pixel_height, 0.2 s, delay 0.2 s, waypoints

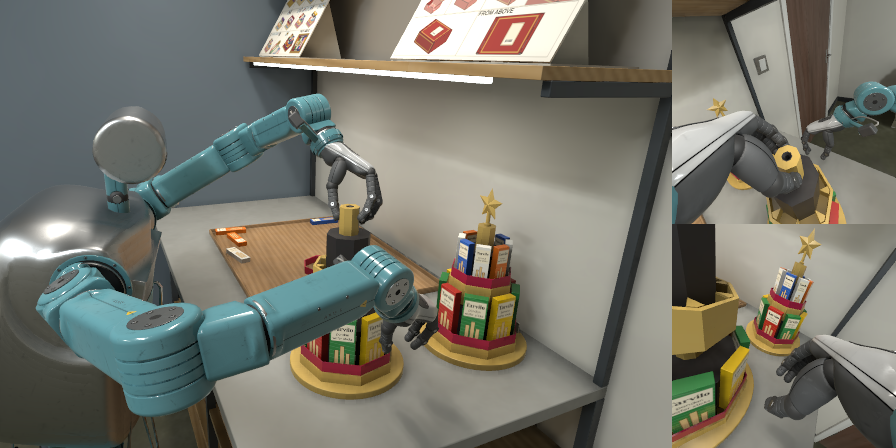R 122 445 709, -15 94 31, 87 -3 49, 34, tips 15 22 125, 21 71 126, 4 72 126. L 35 261 832, -8 87 -49, -99 -1 16, 29, tips 14 -23 124, 22 -67 125, 4 -68 126. Base. Camera 568, 1 32 95, 100 -3 0

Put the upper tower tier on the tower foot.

R399341123500500499499t500500500i499499500m500499499 L352220296500500500486t503481495i499511497m500508497 B500500500
